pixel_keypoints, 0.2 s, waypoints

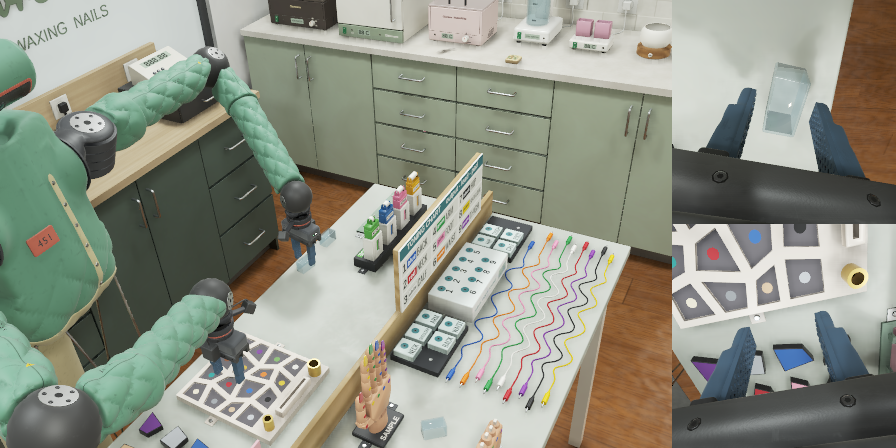R -233 323 1497, 8 82 57, 85 24 -47, 50. L -90 96 1989, 9 82 57, -74 -33 59, 46. Base. Camera 1246, -9 -82 -57

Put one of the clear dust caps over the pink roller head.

R383659500380711500405728500 L464504505461548504477560505 B500500500
